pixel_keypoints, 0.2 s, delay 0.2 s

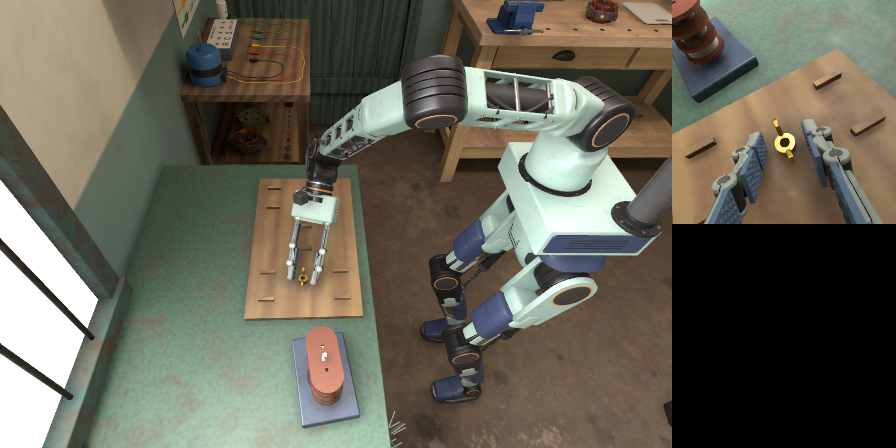R -74 111 926, -19 98 4, -97 -19 13, 41. Base. Camera 814, 3 -65 -76

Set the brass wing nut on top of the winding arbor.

R477494500472571503462569497 B500500500
